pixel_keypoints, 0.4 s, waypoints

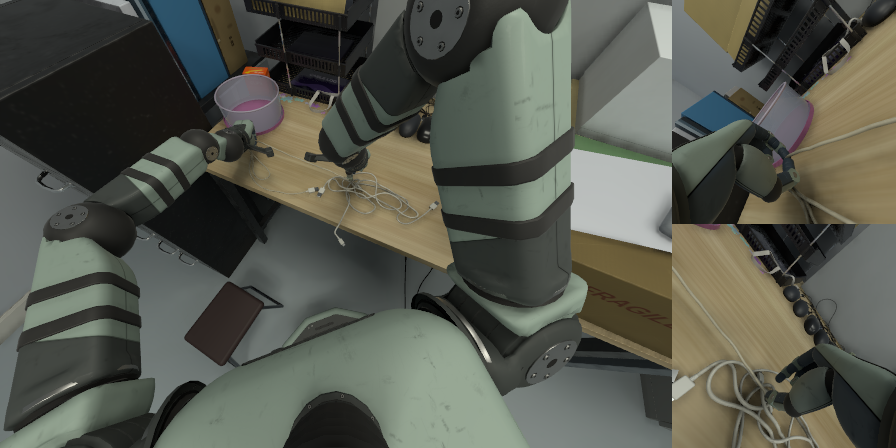R 46 -139 622, 0 48 88, 38 -81 45, 7, tips 12 25 104, 13 53 105, 5 37 63, -8 34 55. L -253 -256 699, -4 11 99, 10 99 -11, 0, tips 15 -32 90, 16 -43 91, 5 -38 53, -8 -36 47. Camera 1283, 0 -48 -88

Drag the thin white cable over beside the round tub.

R518371500513430498517417503t500500500i500500500m500500500r500500500 L404344499419383498418370500t502488493i503511493m500500500r500501500
